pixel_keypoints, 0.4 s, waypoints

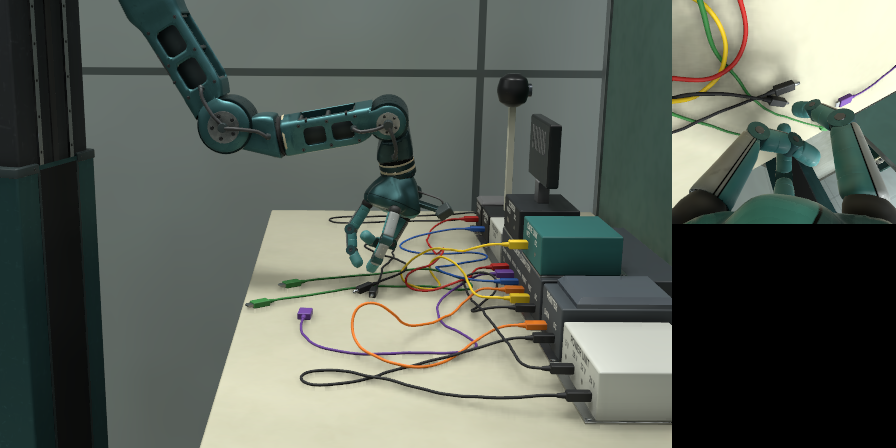R 57 65 1598, -34 94 -6, -70 -29 -65, 30, tips 0 30 107, 17 10 152, -17 10 152. Base. Camera 480, 1 -97 -23

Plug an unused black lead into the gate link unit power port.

R556458501541563501522552504t500500499i500500500m500500500
